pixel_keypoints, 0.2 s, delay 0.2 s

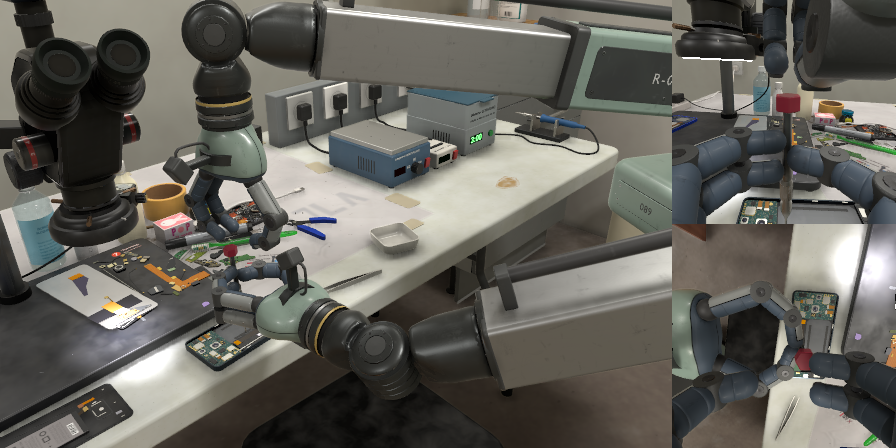R -113 21 695, 3 89 46, -81 -25 54, 34, tips 0 -26 130, 12 25 131, -12 25 131. L -129 65 726, -73 -29 62, 68 -35 64, 1, tips 0 11 130, 12 -7 131, -12 -7 131. Camera 509, -3 -89 -46

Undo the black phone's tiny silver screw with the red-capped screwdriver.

R387382502395538491403508512t500500500i500500500m500500500 L463630500401571498391580502t500494497i500506496m500507495
